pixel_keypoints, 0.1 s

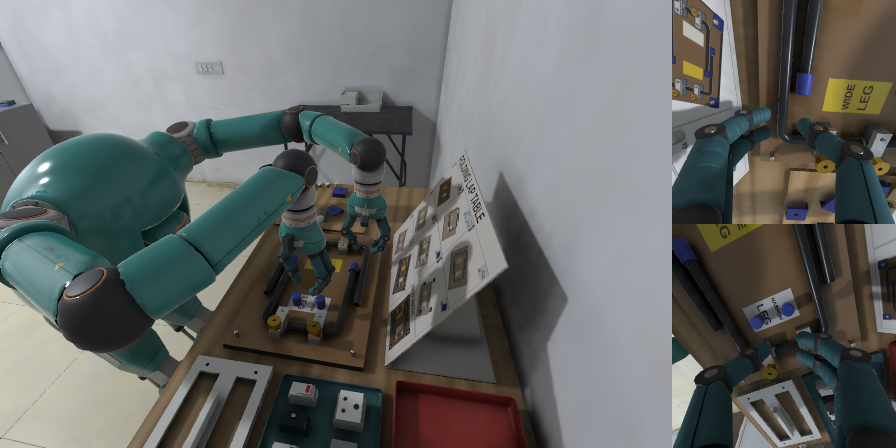R -58 113 655, 3 83 55, 85 26 -45, 27, tips 0 -23 145, 12 22 147, -12 22 146. L 73 52 814, 3 83 56, -98 -9 18, 28, tips 0 23 146, 12 -22 146, -12 -22 146. Base. Camera 563, -4 -83 -55

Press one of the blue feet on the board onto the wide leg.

R476515546471580540488591544t500499500i500500500m500500500 L530467500520529499536531501t500500500i500500500 B500500500
